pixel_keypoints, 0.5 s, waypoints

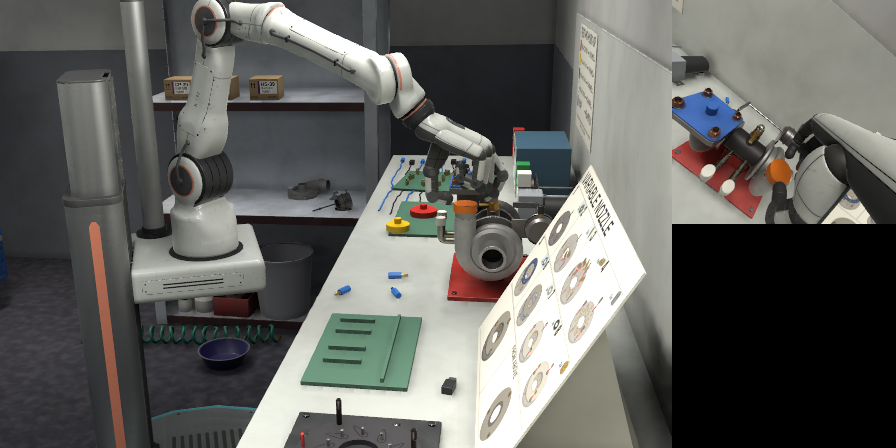R 252 -37 1592, 9 95 29, 99 -6 -12, 28, tips 24 32 154, 24 100 156, 9 62 97, -14 59 83, -32 59 76. Base. Camera 1450, -3 -95 -30

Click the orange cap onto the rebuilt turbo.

R625378500618469500640467500t500500500i500500500m500500508r500499506l503497508 B500500500
